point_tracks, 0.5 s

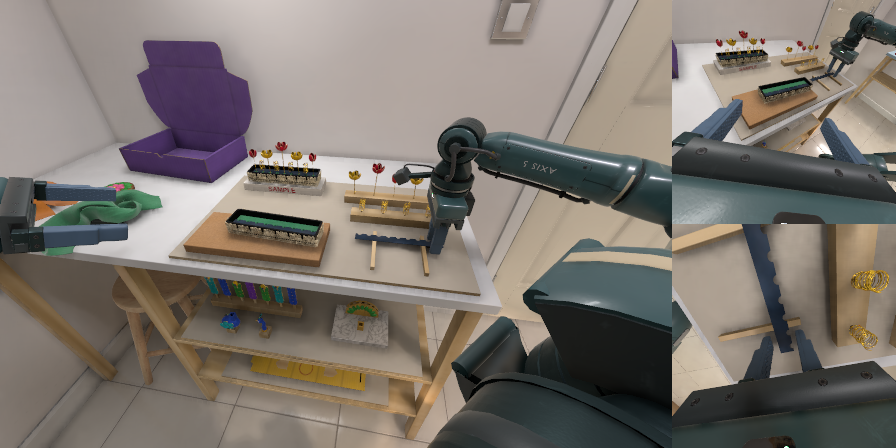R 202 36 550, 1 80 59, 16 -59 79, 32. L -317 -18 378, 71 -5 70, 63 47 -62, 110. Base. Head -35 37. Camera 1185, 0 -80 -60
0: (447.5, 188.9, 0.479)
1: (435.1, 249.0, 0.530)
2: (431.8, 232.6, 0.571)
10: (-33.3, 211.9, 0.294)
11: (115.5, 233.3, 0.338)
12: (104.6, 192.1, 0.418)
base: (0.000, 0.000, 0.000)
head: (-0.616, 0.644)

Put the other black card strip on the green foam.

0: (447.6, 189.0, 0.479)
1: (434.7, 246.5, 0.536)
2: (432.3, 234.8, 0.565)
